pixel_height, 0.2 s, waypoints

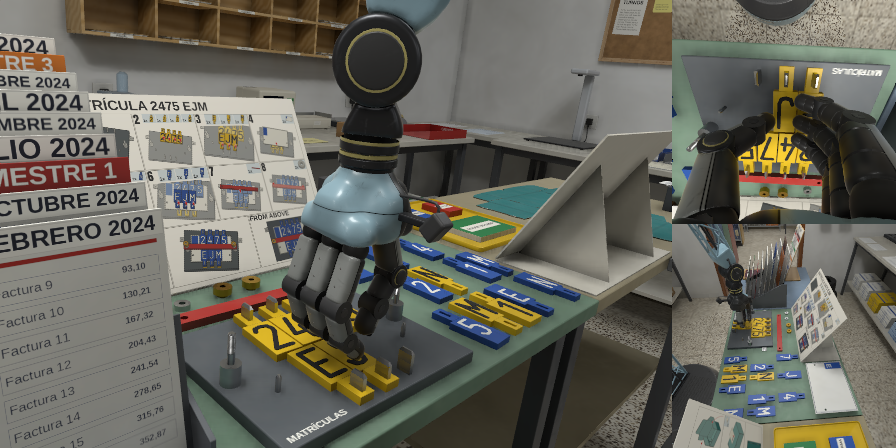R 40 271 530, 0 100 1, -73 1 -68, 23, tips 0 -24 176, 30 22 178, 0 22 178, -30 22 178. Base. Camera 335, 3 29 96, 100 -9 0

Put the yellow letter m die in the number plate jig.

R379305079500500500501t500500500i500501500m500500500r500500500 B500500500
